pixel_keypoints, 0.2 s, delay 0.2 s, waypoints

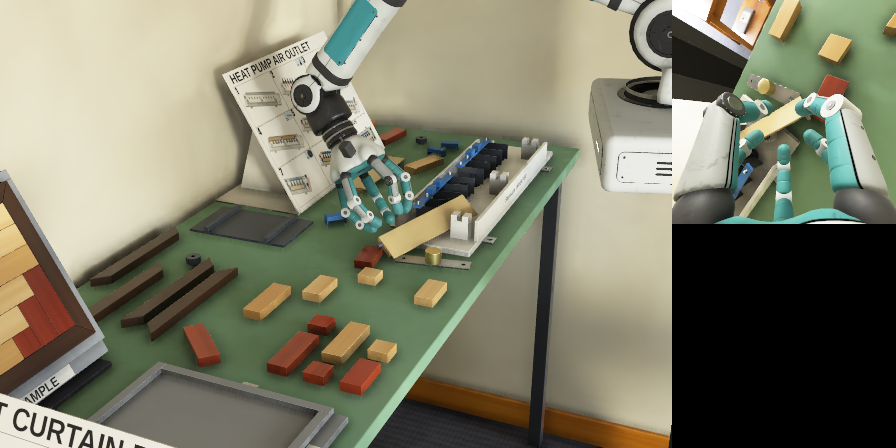R 89 -16 1603, 50 86 -12, -41 35 84, 53, tips 0 -35 147, 33 -11 147, 20 28 147, -21 28 146, -33 -11 147. Base. Camera 688, -3 -92 -40

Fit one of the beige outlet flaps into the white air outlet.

R518409499559489506547503493t500514500i487505500m491488500r508489500l513505500 B500500500
